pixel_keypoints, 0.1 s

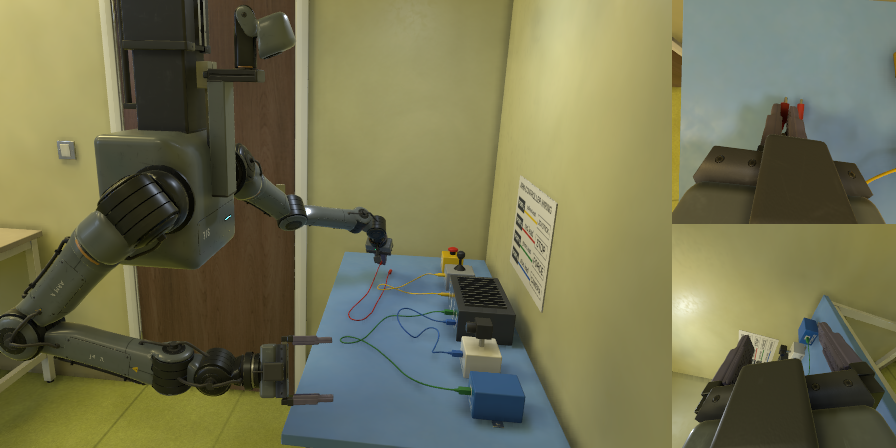R -18 273 962, 100 -2 2, 2 98 -20, 94. L 179 141 1998, 16 62 77, 95 11 -29, 11. Base. Camera 720, 2 -96 -27

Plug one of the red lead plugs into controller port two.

R426716500 L544515481551545480547545479 B500500500
